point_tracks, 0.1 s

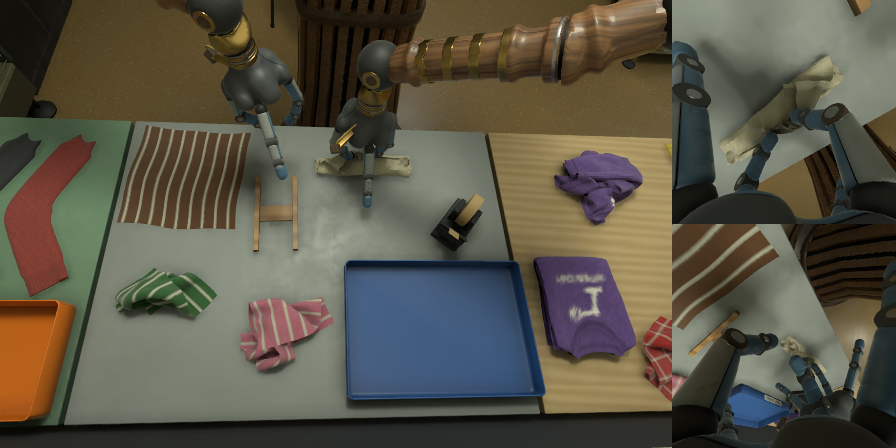R -131 -226 793, 18 37 91, 97 -23 -10, 31, tips 0 -25 179, 146 0 157, 0 25 179, -146 0 158. L 59 -174 892, -6 37 93, -99 6 -9, 34, tips 0 27 179, 139 0 163, 0 -27 179, -146 0 158. Base. Camera 800, 7 -37 -93
0: (255.4, 81.4, 0.684)
1: (265.1, 123.8, 0.796)
2: (286.9, 117.9, 0.791)
3: (0.000, -0.025, 0.179)
4: (0.146, 0.000, 0.157)
5: (0.000, 0.025, 0.179)
6: (-0.146, 0.000, 0.158)
10: (365.7, 123.0, 0.781)
11: (348.0, 153.8, 0.889)
12: (369.6, 152.8, 0.894)
13: (0.000, 0.027, 0.179)
14: (0.139, 0.000, 0.163)
15: (0.000, -0.027, 0.179)
16: (-0.146, 0.000, 0.158)
base: (0.000, 0.000, 0.000)

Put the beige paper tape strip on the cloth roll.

0: (255.4, 81.5, 0.684)
1: (265.1, 123.8, 0.796)
2: (287.0, 117.9, 0.791)
5: (0.000, 0.026, 0.179)
6: (-0.145, 0.000, 0.158)
10: (365.8, 122.6, 0.779)
11: (348.0, 153.5, 0.888)
12: (369.7, 152.5, 0.893)
13: (0.000, 0.028, 0.179)
14: (0.144, 0.000, 0.160)
16: (-0.145, 0.000, 0.158)
